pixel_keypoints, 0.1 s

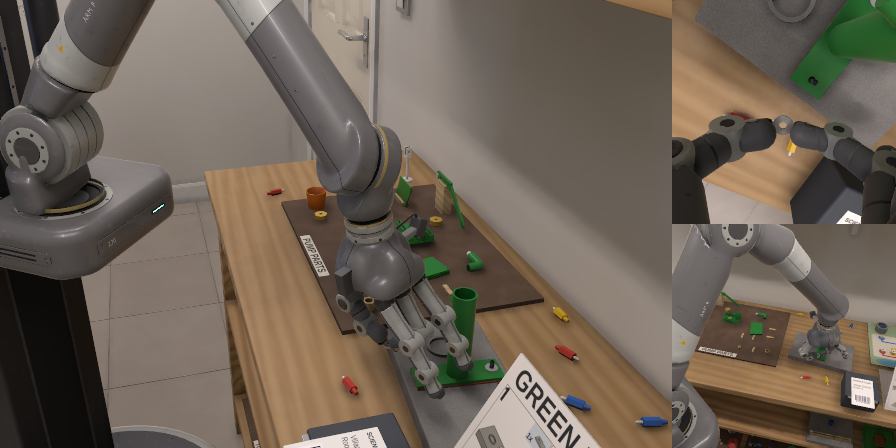R 73 162 958, 17 86 48, 69 24 -68, 10, tips 0 -19 158, 30 101 173, 0 15 160, -30 101 174. Camera 675, 0 -89 -46

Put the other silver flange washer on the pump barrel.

R562592506569696501580704508t500504498i500500500m500495498r500500500
